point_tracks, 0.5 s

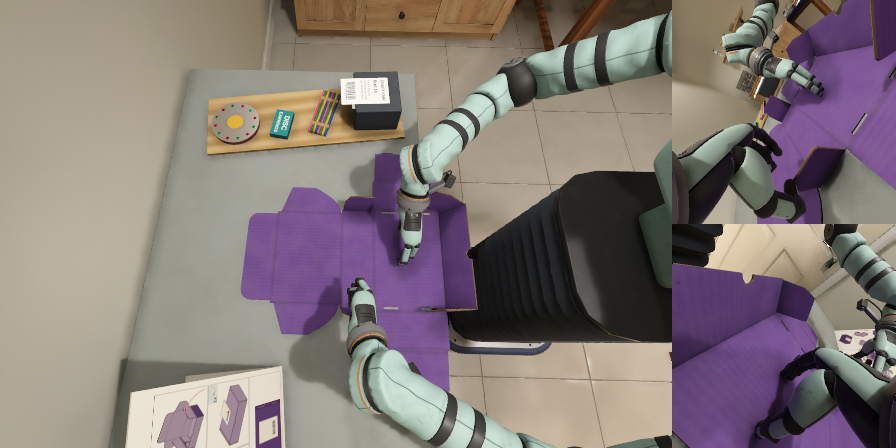R 149 42 747, -11 34 93, -2 94 -35, 61, tips 11 3 105, 17 73 106, 4 80 105. L 31 159 648, -28 20 94, -6 97 -23, 22, tips 12 -17 89, 13 -65 92, 5 -36 62. Base. Camera 1533, 0 -33 -94
0: (420.1, 223.2, 0.635)
1: (400.8, 224.5, 0.761)
2: (402.4, 259.3, 0.733)
3: (0.011, 0.003, 0.105)
4: (0.017, 0.073, 0.106)
5: (0.004, 0.080, 0.105)
10: (375.0, 307.0, 0.536)
11: (350.3, 316.0, 0.644)
12: (351.4, 293.9, 0.653)
13: (0.012, -0.017, 0.089)
14: (0.013, -0.065, 0.092)
15: (0.005, -0.036, 0.062)
base: (0.000, 0.000, 0.000)

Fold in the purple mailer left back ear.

0: (418.2, 225.0, 0.646)
1: (399.5, 223.7, 0.773)
2: (400.9, 261.0, 0.744)
3: (0.013, 0.000, 0.105)
4: (0.017, 0.079, 0.105)
10: (373.1, 272.2, 0.568)
11: (350.1, 286.4, 0.676)
12: (351.1, 264.9, 0.685)
13: (0.017, -0.015, 0.090)
15: (0.005, -0.036, 0.063)
